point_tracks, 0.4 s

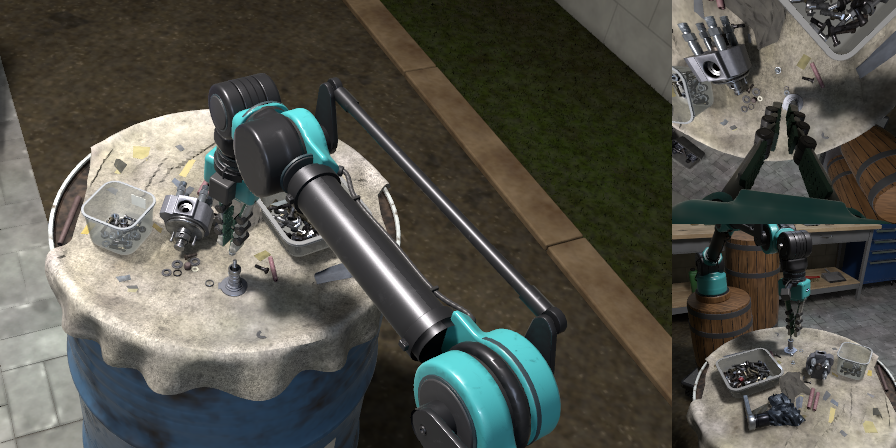R -156 19 1281, -16 66 73, 85 47 -24, 9. Camera 1009, 11 -72 -69
0: (236.2, 179.2, 1.193)
1: (222.3, 230.8, 1.284)
2: (238.3, 240.1, 1.277)

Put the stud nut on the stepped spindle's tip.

0: (234.5, 174.8, 1.206)
1: (218.1, 229.1, 1.294)
2: (243.9, 236.4, 1.290)
